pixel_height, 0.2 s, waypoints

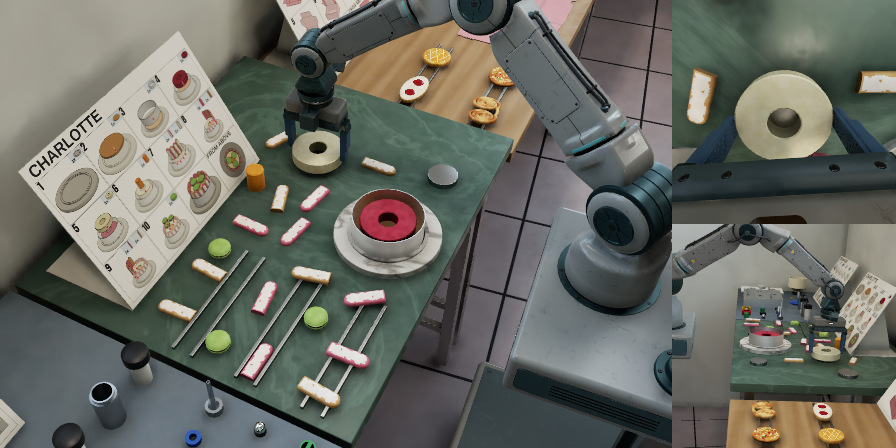R -42 1026 1147, 0 100 0, 92 0 -40, 103. Base. Camera 1065, 0 74 67, 100 1 0

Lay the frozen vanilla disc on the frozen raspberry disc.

R317141052500500500498
